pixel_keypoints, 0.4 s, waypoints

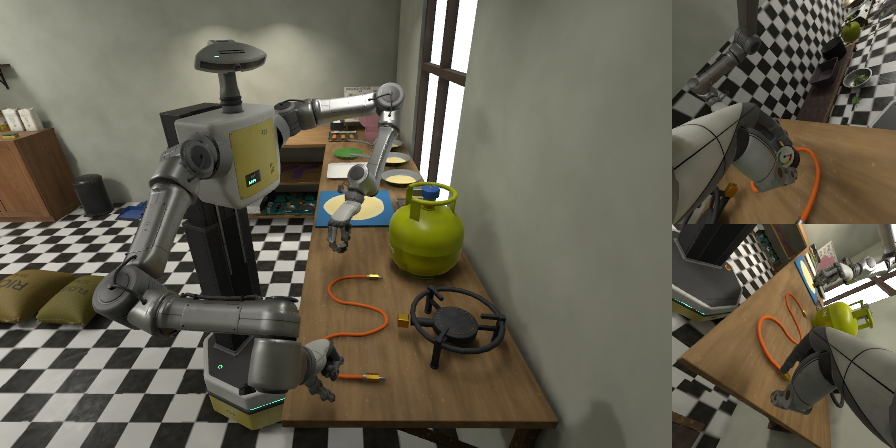R -11 340 712, 43 81 40, 11 -49 87, 17, tips 15 27 134, 16 74 136, 7 47 80, -11 44 71. L 16 70 1109, 6 95 32, 62 -29 73, 30, tips 15 -26 134, 26 -72 135, 7 -73 135, -11 -46 61. Base. Camera 732, -3 -87 -49

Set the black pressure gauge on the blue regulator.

R468682500493748504495729496t500500500i499500500m500500500r500500500 L521465421528521407525526408t503470490i498514496m499514495r500499500 B500500500
